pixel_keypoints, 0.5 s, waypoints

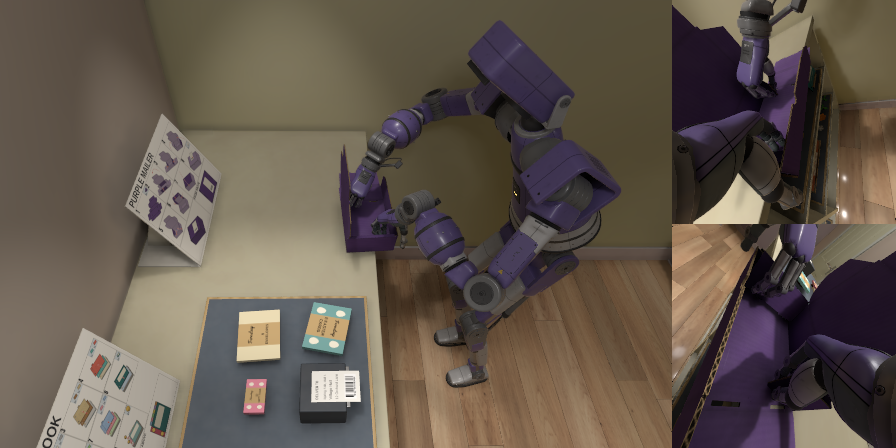R 61 -70 1670, -31 55 78, -37 68 -63, 0, tips 19 37 125, 26 48 124, 5 49 124, -12 49 120. L 177 44 1537, 5 78 62, 65 45 -61, 68, tips 15 -5 124, 21 -88 126, 4 -89 125, -12 -90 122. Base. Camera 2048, 1 -67 -74

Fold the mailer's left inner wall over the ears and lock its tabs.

R528441510518469510516475510t500530486i493487494m500494497r500498499 L555486489557541496546515495t500500500i500500500m500500500r499504500 B500500500
